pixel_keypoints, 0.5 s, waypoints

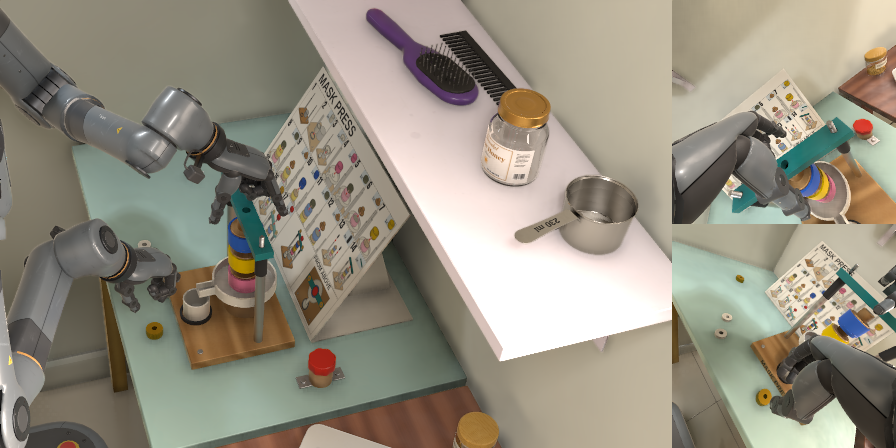R -312 121 1696, -8 73 68, 71 -44 55, 29, tips 16 24 123, 26 70 125, 6 69 124, -13 40 67. L -140 -22 1649, -6 74 67, -94 19 -28, 65, tips 17 8 123, 29 -102 125, 6 -44 81, -13 -40 64. Base. Camera 1350, 8 -73 -68

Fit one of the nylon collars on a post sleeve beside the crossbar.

R307530500297619499324596501t500501500i500500500m500500500r500501500 L412380496389474498434462497t500493501i499508500m500500495r500500503 B500500500
